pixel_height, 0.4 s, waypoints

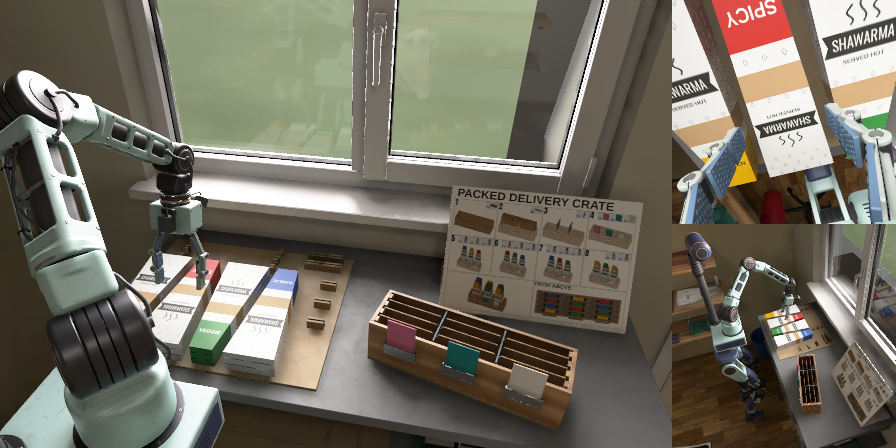R -364 731 890, -5 96 -26, 98 0 -21, 90. Base. Camera 846, 0 55 84, 100 1 0

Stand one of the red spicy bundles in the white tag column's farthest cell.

R182294065501500501500 B500500500
